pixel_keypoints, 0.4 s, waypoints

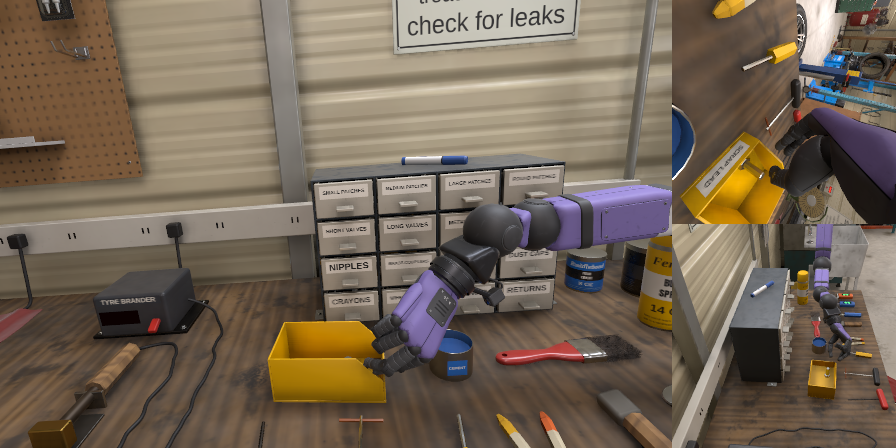R 61 185 528, -68 53 51, -23 50 -83, 23, tips 15 28 122, 23 65 123, 6 67 123, -9 31 78, -19 32 70. Camera 403, -8 -96 -27

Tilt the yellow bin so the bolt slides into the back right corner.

R600680518534712505530738528t500508500i500493499m500491500r500500499l500500500
